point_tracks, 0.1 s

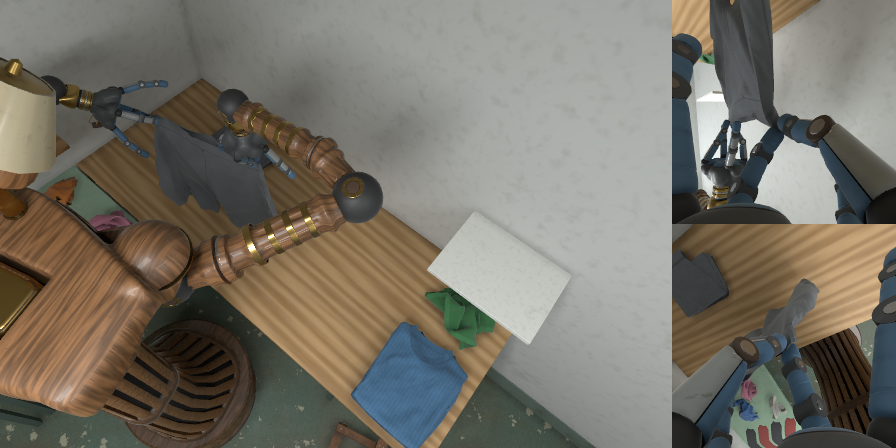R -250 -194 1399, 1 35 94, -40 86 -31, 0, tips 0 -9 181, 129 0 171, 1 7 182, -115 0 177. L -577 -331 1453, 81 16 57, -48 -38 79, 0, tips 0 3 178, 116 0 177, -2 -15 176, -116 0 177. Base. Camera 2520, 6 -49 -87
0: (245.3, 139.0, 1.286)
1: (254.5, 156.8, 1.402)
2: (251.5, 162.1, 1.396)
3: (0.000, -0.009, 0.181)
4: (0.129, 0.000, 0.171)
5: (0.001, 0.007, 0.182)
6: (-0.115, 0.000, 0.177)
10: (111.9, 107.1, 1.385)
11: (152.4, 118.0, 1.461)
12: (153.5, 119.3, 1.445)
13: (0.000, 0.003, 0.178)
14: (0.116, 0.000, 0.177)
15: (-0.002, -0.015, 0.176)
16: (-0.116, 0.000, 0.177)
base: (0.000, 0.000, 0.000)

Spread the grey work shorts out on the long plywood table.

0: (245.4, 138.7, 1.287)
1: (254.7, 156.5, 1.402)
2: (251.6, 161.9, 1.396)
3: (0.000, 0.026, 0.154)
4: (0.129, 0.000, 0.170)
5: (0.000, -0.045, 0.140)
10: (112.0, 106.9, 1.386)
11: (152.5, 117.8, 1.462)
12: (153.5, 119.1, 1.446)
13: (0.000, -0.026, 0.155)
15: (0.000, 0.023, 0.147)
16: (-0.115, 0.000, 0.177)
base: (-0.003, 0.000, -0.002)
